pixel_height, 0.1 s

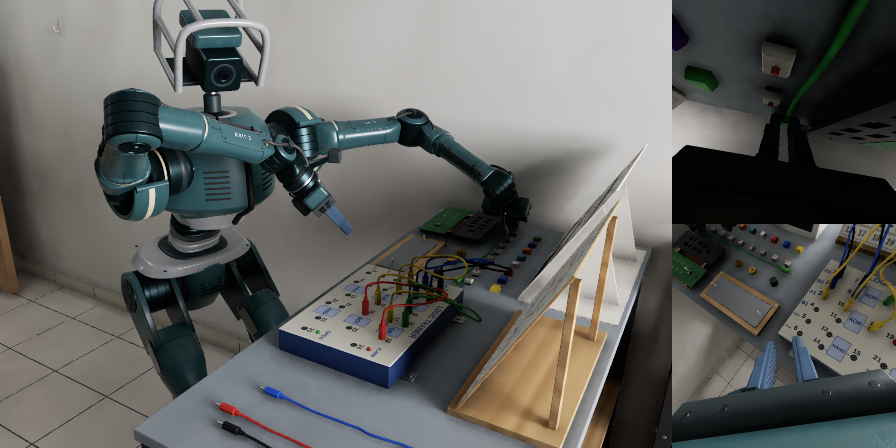R 19 454 1179, 64 76 15, 23 -1 -97, 22. L 470 579 1528, 39 68 62, -85 0 53, 11. Base. Camera 600, 0 36 93, 100 0 0

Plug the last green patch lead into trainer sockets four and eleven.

R343224146 L511216036488500507489 B500500500
